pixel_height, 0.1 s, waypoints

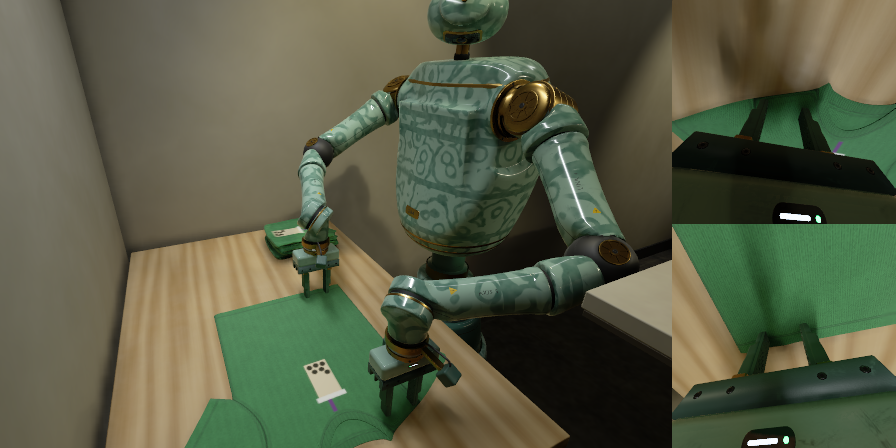R -51 545 806, -1 100 0, -91 -1 -42, 44. L 113 543 457, -1 100 0, -91 -1 -42, 44. Base. Camera 560, 0 40 92, 100 0 0

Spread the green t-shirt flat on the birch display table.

R316291010500498500500 L398402012500498500500 B500500500
